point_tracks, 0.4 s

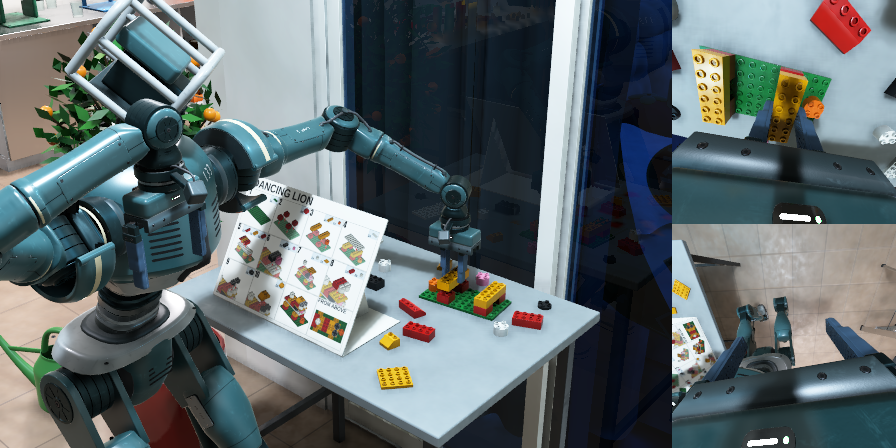R -239 56 1243, 3 91 41, -55 36 -76, 110. L 273 118 1997, 3 91 41, -80 -22 56, 30. Base. Camera 988, -3 -91 -41
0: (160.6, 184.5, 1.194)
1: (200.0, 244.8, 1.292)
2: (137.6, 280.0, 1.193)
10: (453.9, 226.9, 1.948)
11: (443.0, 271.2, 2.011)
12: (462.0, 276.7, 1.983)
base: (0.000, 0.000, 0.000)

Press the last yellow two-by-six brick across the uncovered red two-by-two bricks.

0: (160.5, 184.5, 1.194)
1: (199.8, 244.8, 1.292)
2: (137.5, 280.0, 1.193)
10: (453.8, 227.8, 1.948)
11: (448.7, 273.8, 2.003)
12: (456.2, 276.0, 1.992)
